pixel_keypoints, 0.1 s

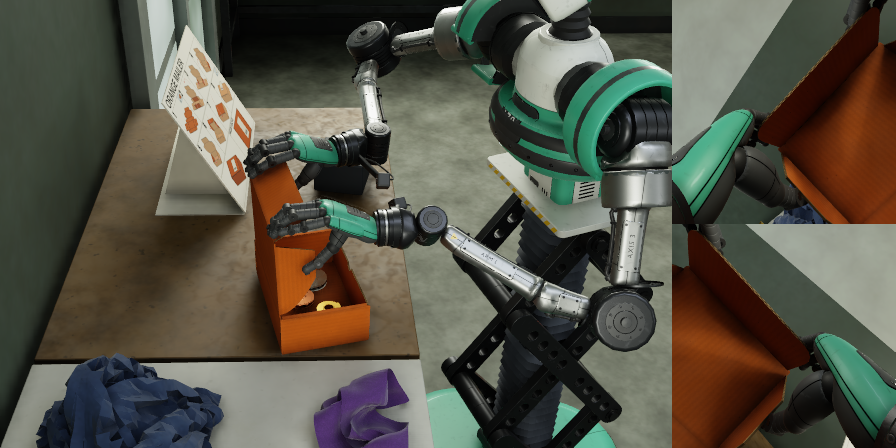R -123 -73 1552, -80 59 14, -47 -46 -76, 77, tips 15 1 124, 21 93 125, 4 92 125, -13 93 122, -28 93 108. L -70 37 1386, -80 59 14, 59 72 36, 76, tips 15 -1 125, 21 -92 125, 4 -92 125, -13 -93 122, -27 -94 108. Base. Camera 1011, 1 -83 -56

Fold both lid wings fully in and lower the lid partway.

R484378500444456498418419501t502501500i500499500m500500500r500500500l500500500 L515467500473563499438503500t502499500i500500500m500500500r500500500l500500500 B500500500
